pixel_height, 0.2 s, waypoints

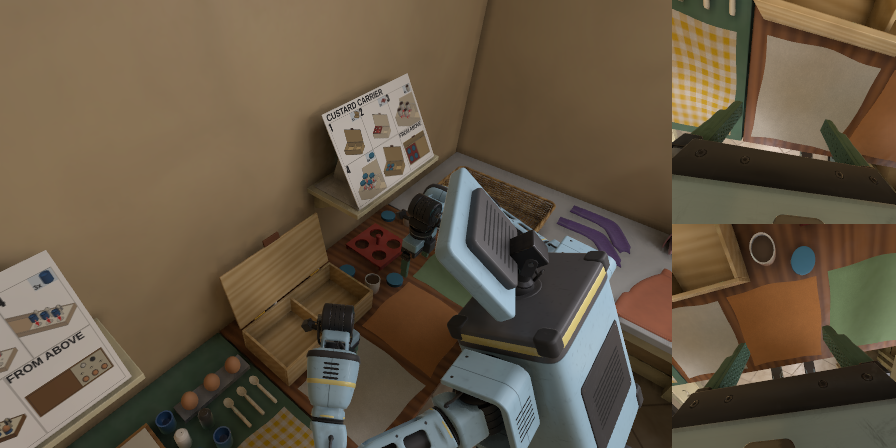R 241 920 899, -1 100 1, 67 0 74, 102. L 6 992 588, 0 100 0, 67 0 74, 110. Base. Camera 1141, 0 65 76, 100 0 0

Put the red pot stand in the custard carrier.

R412252201510500511483 L337368149
